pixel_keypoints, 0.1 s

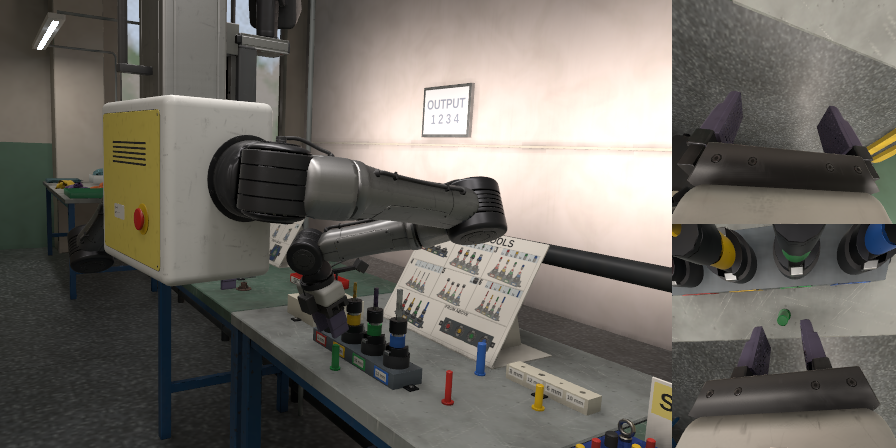R -9 209 1174, 27 90 35, 61 13 -78, 40. L -298 142 1445, -4 99 13, 62 13 -78, 94. Base. Camera 458, 4 -99 -13

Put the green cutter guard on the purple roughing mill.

R479582501485651501503663501 L383512500 B500500500
